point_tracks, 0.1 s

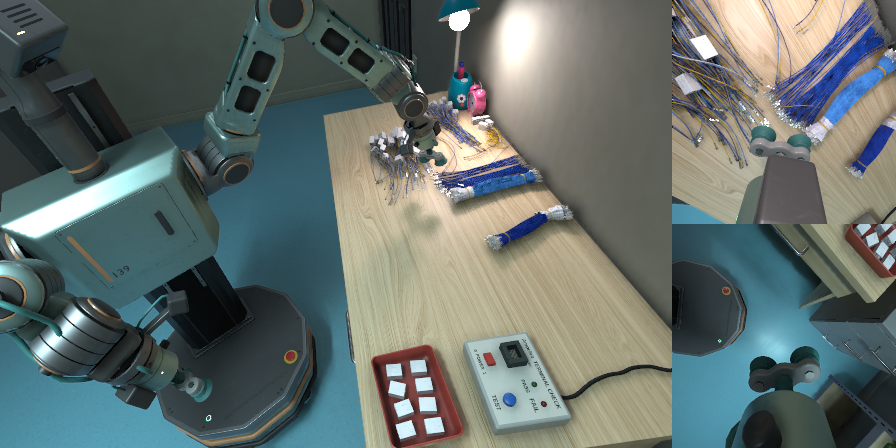R -214 241 531, 40 61 69, 82 9 -56, 40. L 254 -167 921, 46 58 67, 64 31 -71, 40. Camera 637, -16 -71 -68
0: (128.4, 355.7, 0.448)
1: (180.9, 376.8, 0.547)
2: (204.8, 390.5, 0.514)
10: (418.1, 123.9, 0.841)
11: (441.9, 161.2, 0.900)
12: (422.8, 157.1, 0.943)

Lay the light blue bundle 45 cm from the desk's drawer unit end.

0: (128.3, 355.8, 0.448)
1: (180.8, 376.8, 0.547)
2: (204.7, 390.6, 0.514)
10: (428.4, 127.1, 0.824)
11: (452.3, 166.1, 0.879)
12: (436.7, 157.6, 0.925)
